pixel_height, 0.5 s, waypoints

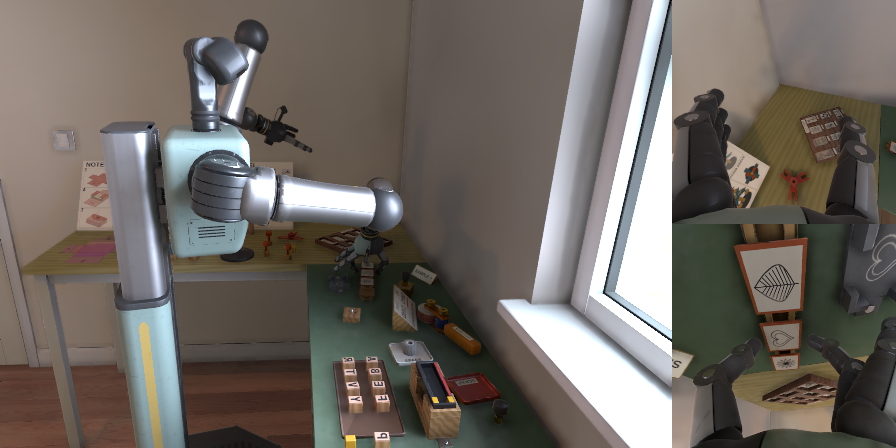R 115 597 1348, 0 94 34, -100 -3 8, 52, tips 0 -36 145, 23 102 130, 0 34 146, -23 102 130. L -132 235 1701, 75 40 52, 47 23 -85, 126, tips 0 76 145, 23 -74 147, 0 -74 147, -23 -74 147. Base. Camera 627, 1 31 95, 100 -2 0

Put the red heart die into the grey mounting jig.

R366271022500500500501t500500500i500501499m500500500r500501499 L299141392 B500500500
